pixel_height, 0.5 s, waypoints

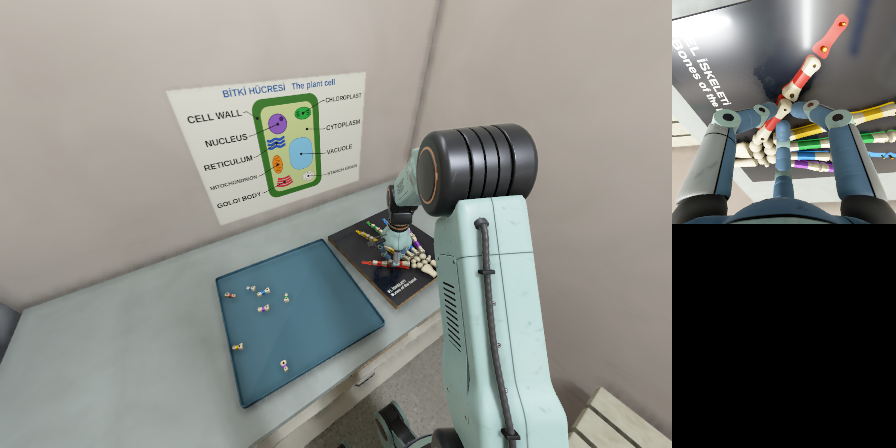R 194 599 536, 6 100 2, 8 -3 100, 16, tips 0 -17 146, 15 8 146, -12 6 144. Base. Camera 646, 0 64 77, 100 0 0

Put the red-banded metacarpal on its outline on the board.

R392260037500500500498t500500500i500500500m501499500 B500500500
